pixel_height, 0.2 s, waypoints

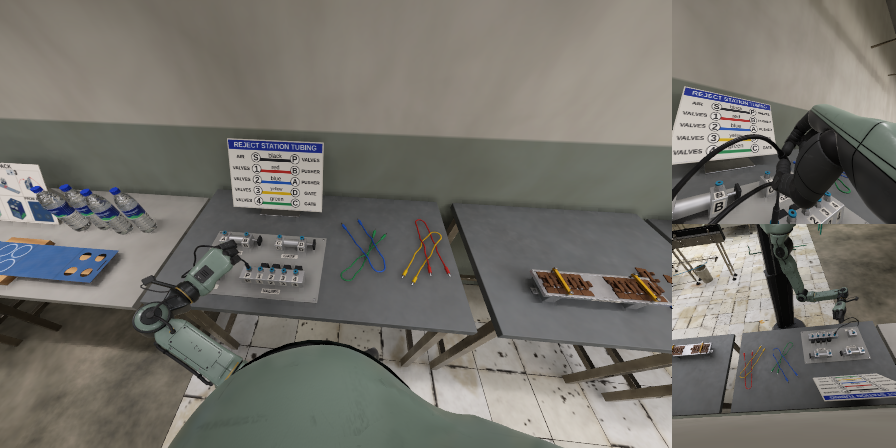R -346 614 429, 11 63 77, 66 -63 42, 1, tips 22 41 129, 25 67 131, 8 54 76, -14 52 67. Base. Head -15 48. Camera 799, 0 74 67, 100 0 0

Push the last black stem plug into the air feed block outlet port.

R217255174498488524499t504524485i505479486m500500500r500500500 B500500500
